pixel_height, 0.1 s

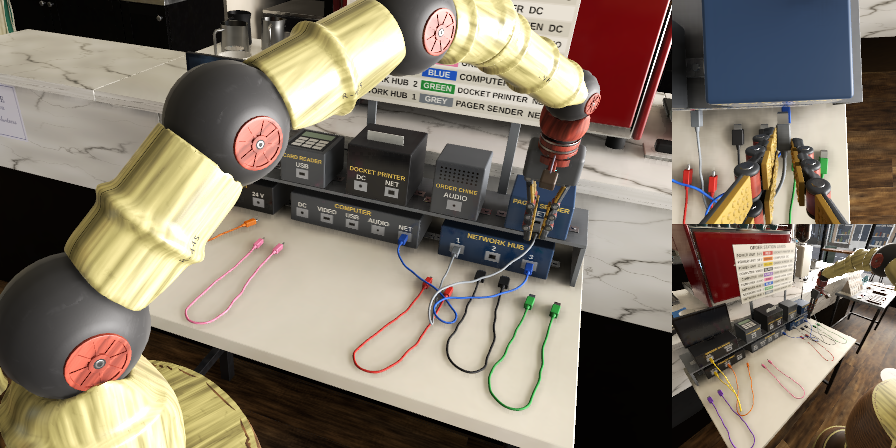R 397 538 926, 7 98 18, 93 0 -37, 14. Base. Camera 682, 2 51 86, 100 -3 0

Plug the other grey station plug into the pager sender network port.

R536225144500500500486
